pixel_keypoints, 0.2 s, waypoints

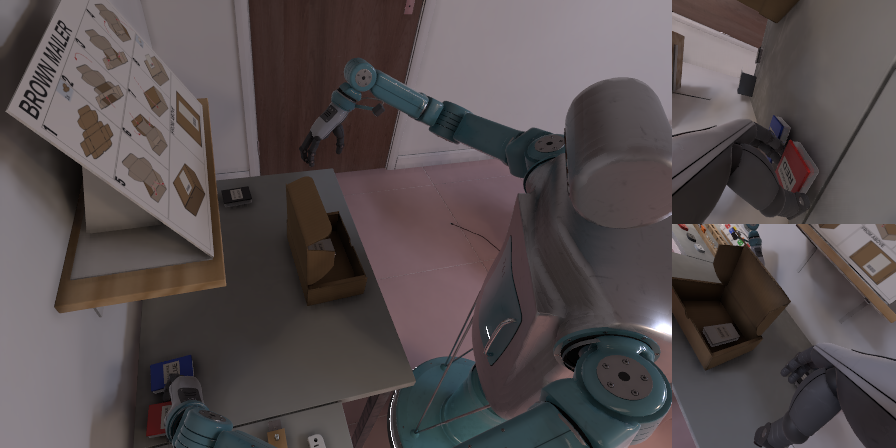R -30 -182 1060, -4 65 76, -83 40 -39, 74, tips 15 3 124, 21 92 125, 4 92 125. L -300 352 735, -54 64 55, 21 73 -65, 54, tips 16 -12 124, 21 -80 125, 4 -82 125. Base. Camera 822, 9 -67 -73

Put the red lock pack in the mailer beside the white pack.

R489339500504387501472406499t500500500i500500500m500500500 L360743500336813503338756497t499496500i500504500m500504500 B500500500
